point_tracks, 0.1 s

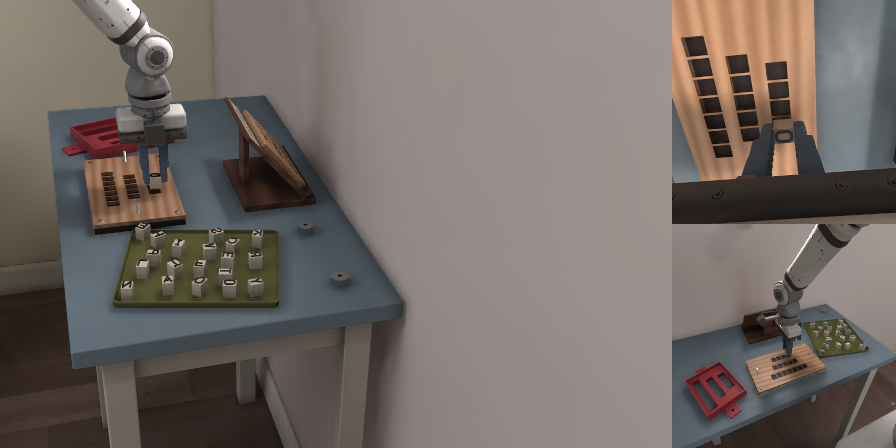R -315 -86 1508, -4 87 50, 95 -12 29, 19. Base. Camera 1596, 5 -87 -49
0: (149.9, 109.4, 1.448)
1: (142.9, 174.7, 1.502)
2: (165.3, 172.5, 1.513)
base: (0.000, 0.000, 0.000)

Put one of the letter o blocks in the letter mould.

0: (149.3, 111.4, 1.448)
1: (145.1, 176.3, 1.503)
2: (161.9, 174.6, 1.512)
